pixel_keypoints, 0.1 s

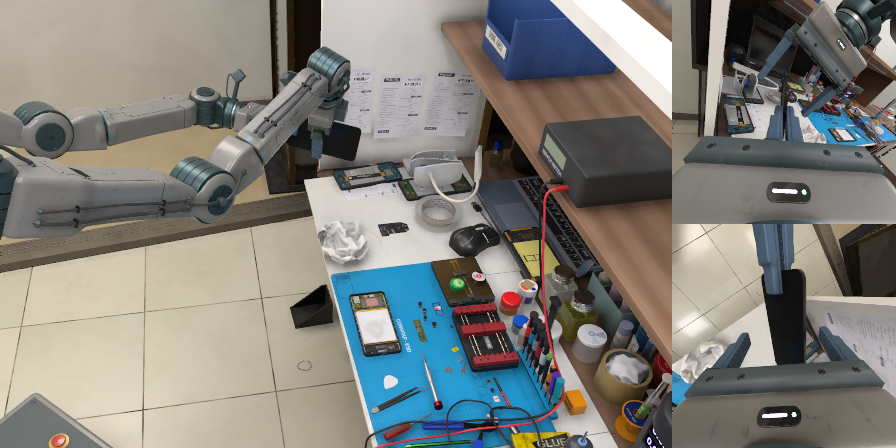R -27 -198 1574, -6 50 86, 26 -83 50, 100. L -96 -211 1588, 96 26 -9, -18 35 -92, 4. Camera 1040, 3 -76 -65

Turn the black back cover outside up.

R489312500 L406337499456353497457361502
